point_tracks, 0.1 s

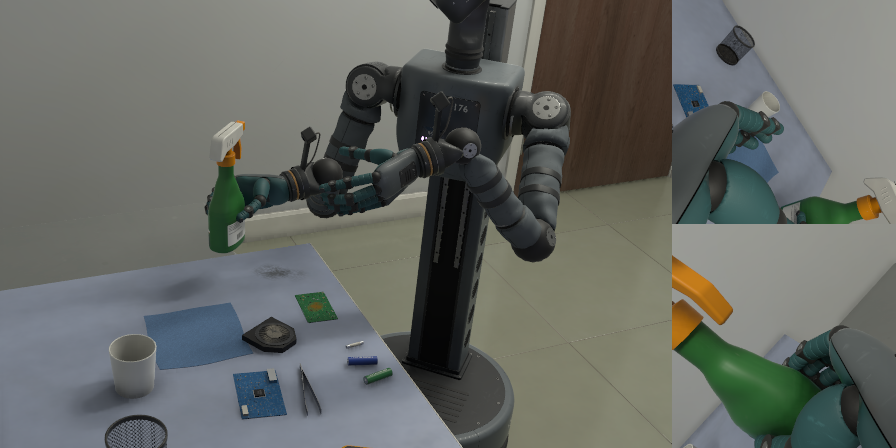R -200 -23 1686, -45 57 -69, -89 -26 37, 44, tips 15 13 124, 20 72 125, 3 73 125, -13 73 122, -28 87 110. L 1 -89 1571, -95 -5 31, 27 -62 74, 96, tips 15 12 123, 21 -106 124, 4 -106 125, -13 -107 122, -28 -104 102. Camera 1078, 6 -87 -48
0: (258.1, 174.8, 1.768)
1: (239.5, 214.9, 1.674)
2: (209.4, 205.8, 1.698)
3: (0.015, 0.013, 0.124)
4: (0.020, 0.072, 0.125)
5: (0.003, 0.073, 0.125)
6: (-0.013, 0.073, 0.122)
7: (-0.028, 0.087, 0.110)
10: (404.9, 172.1, 1.534)
11: (344.5, 150.4, 1.614)
12: (326.0, 190.4, 1.529)
13: (0.015, 0.012, 0.123)
14: (0.021, -0.106, 0.124)
15: (0.004, -0.106, 0.125)
16: (-0.013, -0.107, 0.122)
17: (-0.028, -0.104, 0.102)

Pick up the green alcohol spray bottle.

0: (264.5, 172.7, 1.766)
1: (246.7, 212.4, 1.673)
2: (222.6, 206.1, 1.689)
3: (0.019, 0.057, 0.111)
4: (0.020, 0.049, 0.118)
5: (0.004, 0.060, 0.121)
6: (-0.012, 0.066, 0.120)
7: (-0.028, 0.088, 0.110)
10: (377.5, 171.5, 1.558)
11: (319.4, 148.6, 1.637)
12: (299.0, 186.5, 1.550)
